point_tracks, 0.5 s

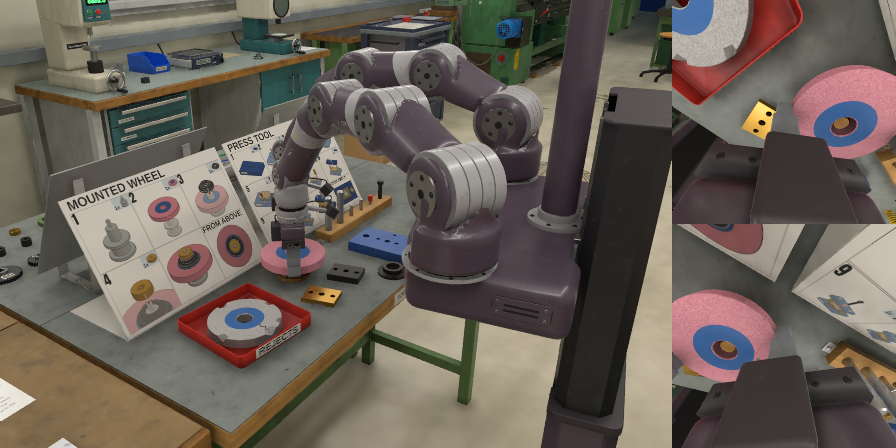R -109 33 1502, -1 90 43, -9 -43 90, 0. L -93 102 1353, 1 92 39, -9 -38 92, 0. Base. Camera 711, 0 -91 -42
0: (289.6, 191.2, 1.450)
1: (290.7, 238.2, 1.493)
2: (290.5, 234.5, 1.511)
10: (291.2, 219.1, 1.306)
11: (293.0, 267.2, 1.362)
12: (293.2, 271.3, 1.343)
base: (0.000, 0.000, 0.000)

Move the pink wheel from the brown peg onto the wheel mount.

0: (289.3, 179.7, 1.434)
1: (290.8, 227.9, 1.474)
2: (290.5, 224.4, 1.493)
10: (290.3, 203.8, 1.297)
11: (292.0, 252.2, 1.355)
12: (292.2, 256.3, 1.336)
